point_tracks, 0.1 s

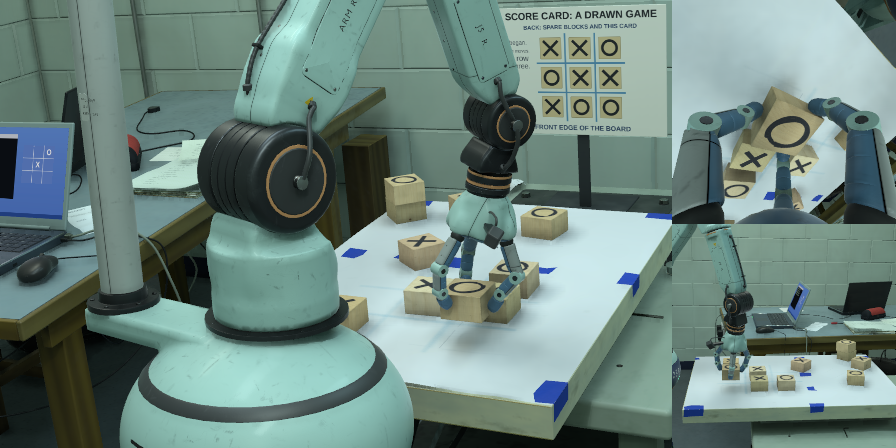R 183 98 1537, -12 95 30, -88 -24 41, 61, tips 0 -35 146, 35 19 146, -36 19 146. Base. Camera 657, -10 -95 -31
0: (482.3, 211.5, 1.501)
1: (496.3, 302.5, 1.520)
2: (441.5, 286.7, 1.554)
3: (0.000, -0.035, 0.146)
4: (0.035, 0.019, 0.146)
5: (-0.036, 0.019, 0.146)
base: (0.000, 0.000, 0.000)

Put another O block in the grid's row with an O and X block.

0: (482.7, 224.6, 1.505)
1: (491.7, 313.6, 1.528)
2: (446.9, 300.5, 1.555)
3: (0.000, -0.030, 0.144)
4: (0.020, 0.014, 0.143)
5: (-0.020, 0.015, 0.142)
